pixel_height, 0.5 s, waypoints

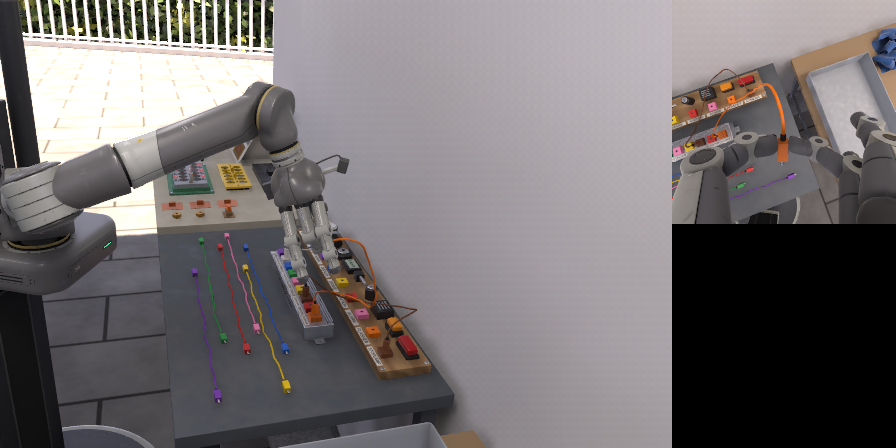R 6 503 1068, 40 92 -3, -11 1 -99, 9, tips 0 -18 157, 30 95 176, 0 14 160, -30 98 176. Base. Camera 863, 2 39 92, 100 -6 0

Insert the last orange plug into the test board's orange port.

R385225381495521469491t500505498i500500500m500494497r500500500 B500500500
